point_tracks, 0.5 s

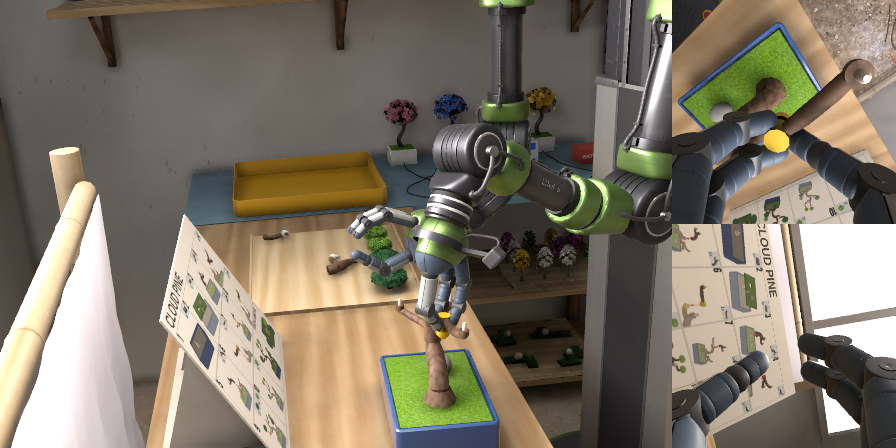R 38 30 1319, -95 8 -31, 0 -96 -27, 22, tips 0 -20 145, 12 19 147, -12 19 147. L 145 131 1138, 4 90 44, -58 38 -72, 1, tips 0 10 143, 12 -13 146, -12 -3 143. Base. Camera 734, -6 -94 -34
0: (427.0, 235.4, 1.356)
1: (358.7, 254.3, 1.324)
2: (359.0, 229.4, 1.313)
3: (0.000, -0.020, 0.145)
4: (0.012, 0.019, 0.147)
5: (-0.012, 0.019, 0.147)
10: (441.3, 240.4, 1.086)
11: (436.3, 321.0, 1.131)
12: (443.7, 314.1, 1.146)
13: (0.000, 0.010, 0.143)
14: (0.012, -0.013, 0.146)
15: (-0.012, -0.003, 0.143)
base: (0.000, 0.000, 0.000)

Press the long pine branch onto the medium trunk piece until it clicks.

0: (426.9, 235.5, 1.356)
1: (358.6, 254.5, 1.324)
2: (358.9, 229.5, 1.313)
4: (0.012, 0.018, 0.147)
5: (-0.012, 0.020, 0.146)
10: (432.6, 244.3, 1.089)
11: (436.4, 324.1, 1.134)
12: (443.6, 316.8, 1.148)
13: (0.000, -0.023, 0.121)
14: (0.012, 0.021, 0.126)
15: (-0.012, 0.018, 0.130)
